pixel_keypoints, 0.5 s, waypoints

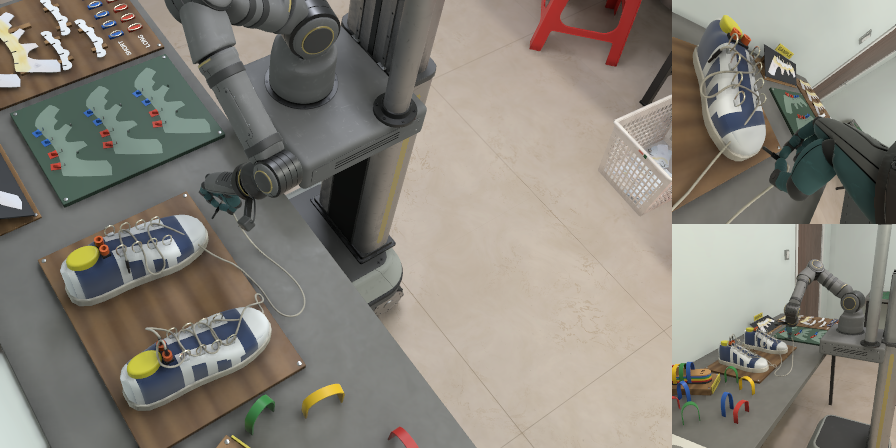R -214 -31 1433, -12 50 86, -86 -49 16, 0, tips 14 31 90, 16 45 91, 6 36 55. Base. Camera 2103, 9 -55 -83

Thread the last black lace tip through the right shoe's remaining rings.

R355419496346473494335472486t501502499i501498499m500500501
